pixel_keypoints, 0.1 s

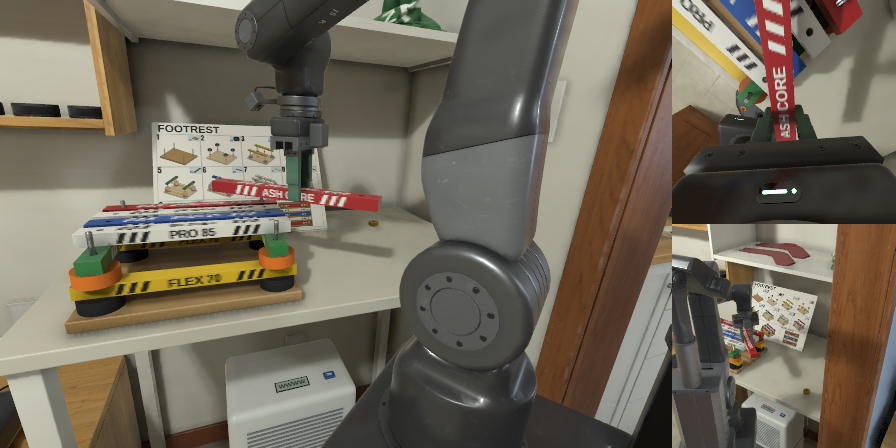R -62 -56 555, -4 95 31, 32 -28 90, 29. Base. Camera 286, 4 -95 -30

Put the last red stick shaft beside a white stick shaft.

R433341447433459472436454428 B500500500
